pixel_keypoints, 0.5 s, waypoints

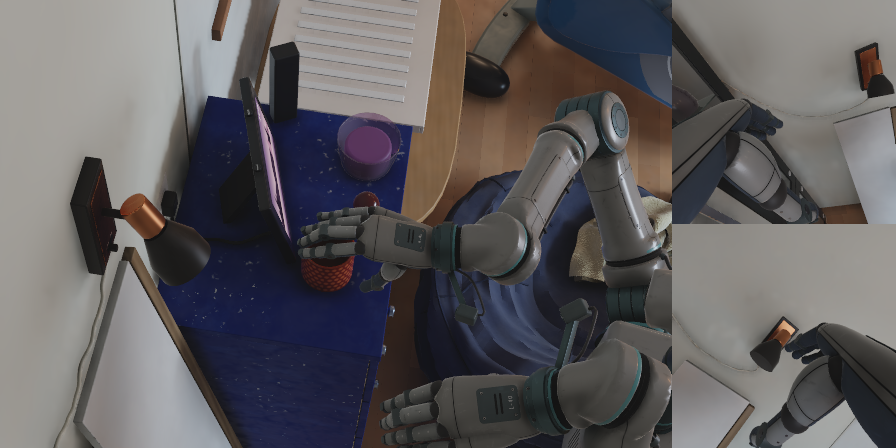R 2 57 1474, -68 31 66, -72 -45 -53, 93, tips 15 -10 122, 21 104 119, 4 105 123, -13 105 119, -28 102 98. L 109 198 1190, -29 31 91, 95 1 30, 93, tips 15 10 122, 21 -103 119, 4 -105 123, -13 -106 119, -28 -102 98. Camera 2647, 5 -52 -85

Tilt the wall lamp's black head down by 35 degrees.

done
